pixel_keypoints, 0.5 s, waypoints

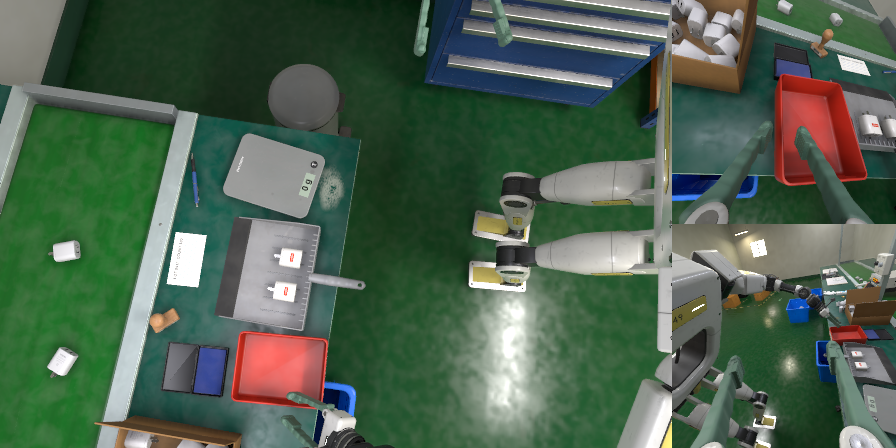R 206 -295 782, 11 98 13, -99 11 0, 124. L -92 394 1021, -65 -13 74, 24 -97 4, 35. Camera 1157, 0 -20 -98

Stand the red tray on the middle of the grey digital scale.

R619126500 L476802542445752538441780538
